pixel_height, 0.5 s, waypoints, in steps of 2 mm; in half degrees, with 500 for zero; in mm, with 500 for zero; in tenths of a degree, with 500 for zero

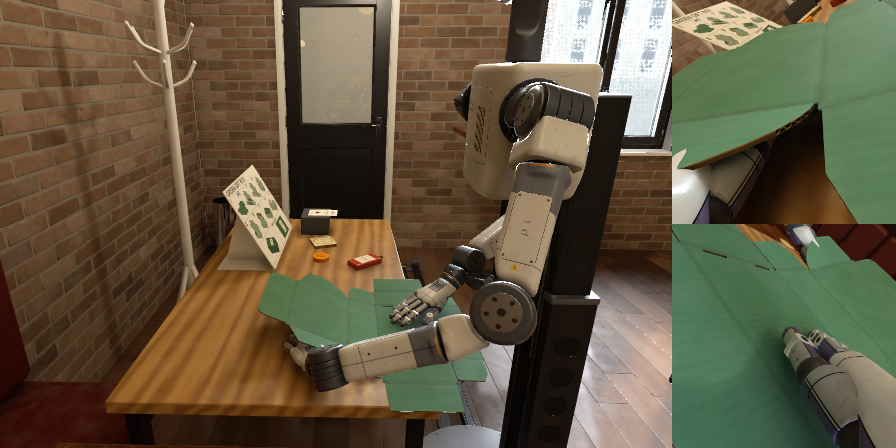R 242 654 1026, -20 97 -11, -85 -23 -48, 34, tips 56 104 74, 27 147 93, 4 158 96, -18 148 93, -40 122 87. L -50 655 839, -11 93 34, 29 36 -89, 29, tips 55 -104 75, 27 -143 97, 5 -153 102, -17 -145 97, -39 -121 88. Base. Camera 1413, 0 33 95, 100 0 0

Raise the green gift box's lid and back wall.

R426330376503499494484t500500501i500493508m500490512r500492509l500500499 L311366392500510500499t500500500i500500499m501499500r500500500l500499499 B500500500
